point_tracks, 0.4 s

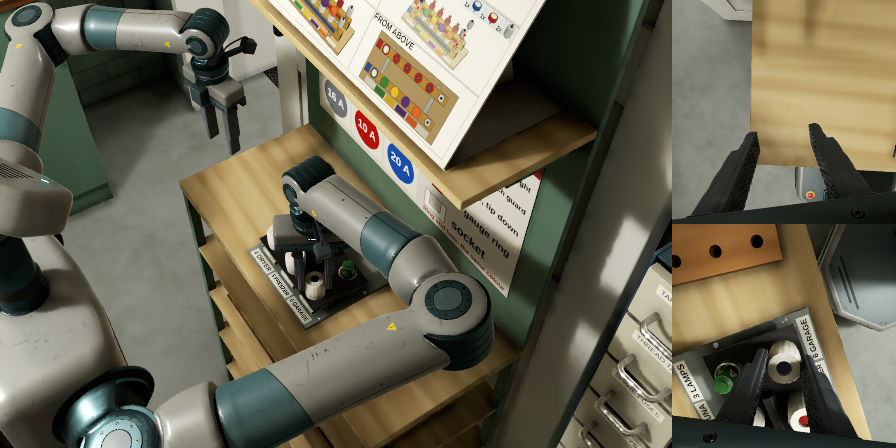R -38 103 1388, 1 64 77, -100 6 -4, 37. L -229 -172 1558, 1 64 77, 71 54 -46, 56. Base. Camera 1202, -1 -64 -77
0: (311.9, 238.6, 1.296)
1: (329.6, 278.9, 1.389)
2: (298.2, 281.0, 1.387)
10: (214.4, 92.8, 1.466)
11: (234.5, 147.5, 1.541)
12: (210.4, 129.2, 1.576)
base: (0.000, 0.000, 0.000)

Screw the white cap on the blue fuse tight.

0: (312.1, 238.3, 1.296)
1: (321.6, 288.5, 1.376)
2: (306.8, 271.3, 1.400)
10: (214.5, 92.8, 1.466)
11: (234.5, 147.5, 1.541)
12: (210.5, 129.3, 1.575)
